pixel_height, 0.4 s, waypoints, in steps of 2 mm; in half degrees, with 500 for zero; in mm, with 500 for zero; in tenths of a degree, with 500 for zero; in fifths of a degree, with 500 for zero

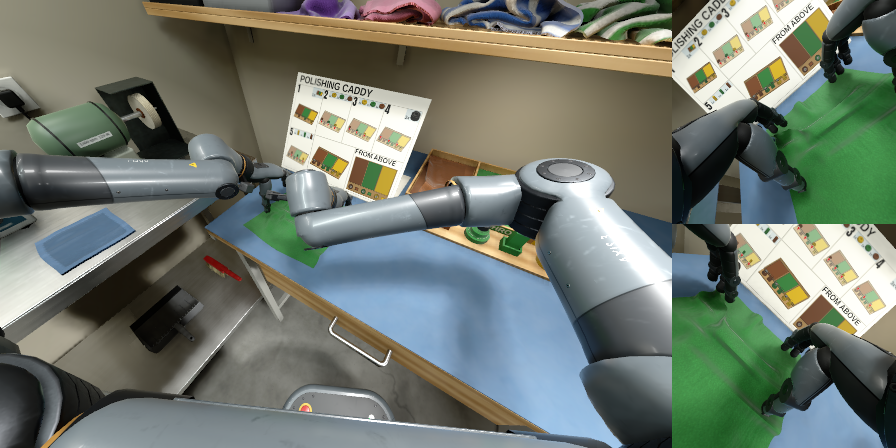R -19 445 413, 2 100 6, 39 -6 92, 83, tips 17 -2 124, 28 97 124, 6 97 124, -17 96 121. L -163 438 487, 7 100 5, -63 8 -77, 83, tips 17 2 125, 28 -97 126, 6 -98 125, -17 -98 121. Base. Head 5 49. Camera 1298, 0 75 66, 100 0 0

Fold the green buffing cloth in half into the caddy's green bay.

R329217423501500500493t500505501i500494501m500497500r500497500 L281194431501500500496t500499500i500501500m500504500r500504500 B500500500
